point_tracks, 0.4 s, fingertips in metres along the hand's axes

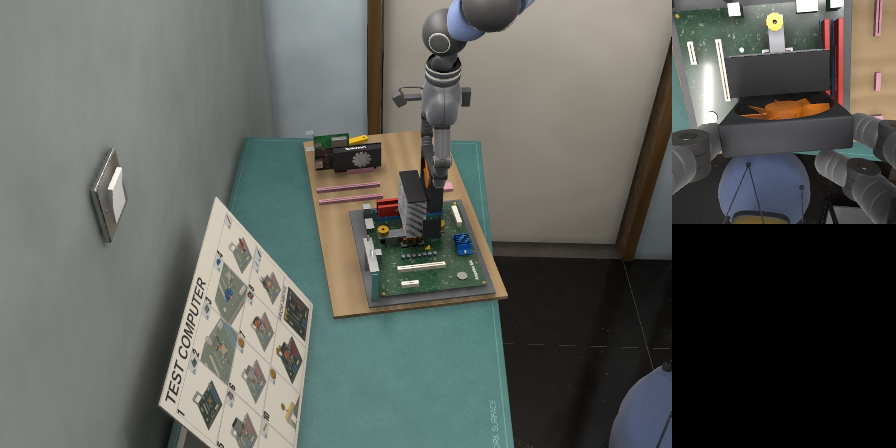R 186 -118 1505, 3 73 68, 1 -68 73, 76, tips 0 -54 177, 15 55 178, -15 35 177. Base. Camera 1939, -3 -74 -67
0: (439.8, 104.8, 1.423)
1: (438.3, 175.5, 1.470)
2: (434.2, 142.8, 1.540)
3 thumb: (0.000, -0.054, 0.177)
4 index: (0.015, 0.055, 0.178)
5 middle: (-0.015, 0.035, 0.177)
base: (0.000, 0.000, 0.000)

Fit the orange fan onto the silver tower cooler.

0: (439.7, 105.5, 1.421)
1: (437.9, 174.3, 1.472)
2: (434.3, 145.8, 1.533)
3 thumb: (0.000, -0.045, 0.177)
4 index: (0.015, 0.038, 0.177)
5 middle: (-0.015, 0.037, 0.178)
base: (0.000, 0.000, 0.001)
